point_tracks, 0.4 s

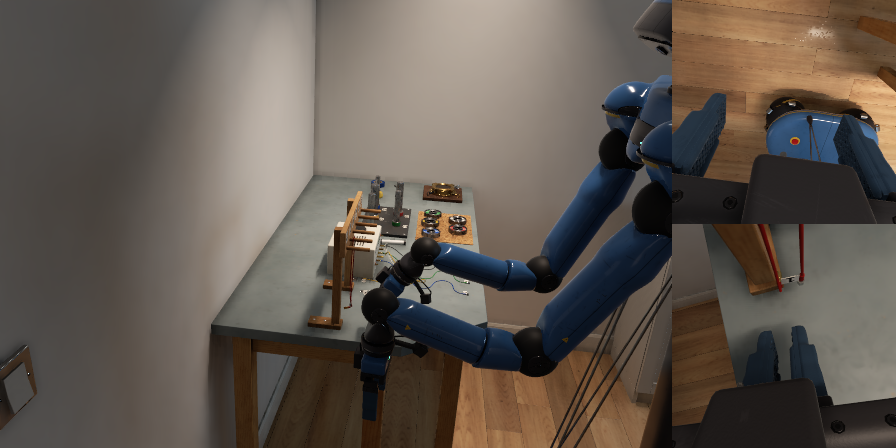R 93 220 1649, -60 67 44, 25 -36 90, 15. L 82 372 1307, -3 93 37, 25 -36 90, 94. Base. Camera 888, 3 -93 -37
0: (398.2, 276.6, 1.597)
1: (368.2, 308.1, 1.634)
2: (370.8, 301.9, 1.665)
10: (376.4, 349.7, 1.262)
11: (378.2, 381.8, 1.358)
12: (368.0, 414.7, 1.255)
base: (0.000, 0.000, 0.000)

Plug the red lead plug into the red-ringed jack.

0: (393.7, 278.5, 1.597)
1: (363.8, 310.1, 1.633)
2: (366.5, 303.8, 1.665)
10: (376.4, 349.6, 1.262)
11: (378.2, 381.8, 1.358)
12: (368.0, 414.6, 1.255)
